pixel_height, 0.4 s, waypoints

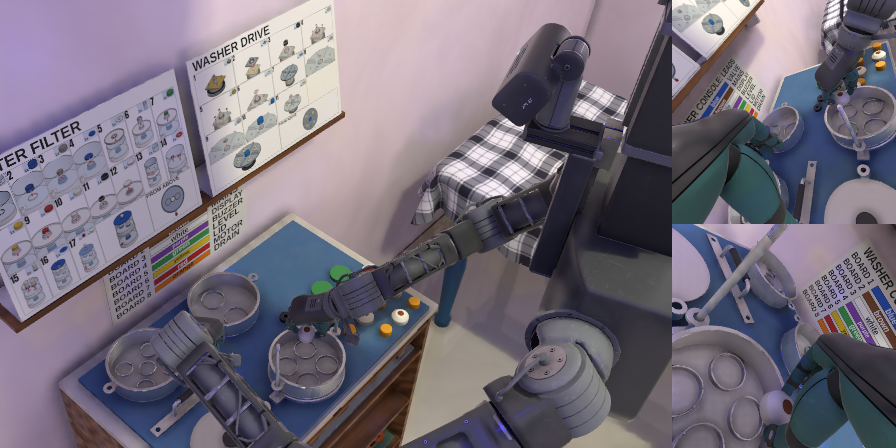R 23 1296 1037, 3 96 27, -99 -2 17, 20, tips 15 23 124, 14 71 125, 7 44 67, -10 41 59. L -150 1145 834, 0 100 0, -8 0 -100, 96, tips 15 12 123, 21 -106 124, 4 -106 125, -13 -107 122. Base. Camera 1390, 5 68 73, 100 -7 0

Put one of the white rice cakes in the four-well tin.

R306334082501500501485t500504499i501495499m500500501r500500500 L210363245 B500500500
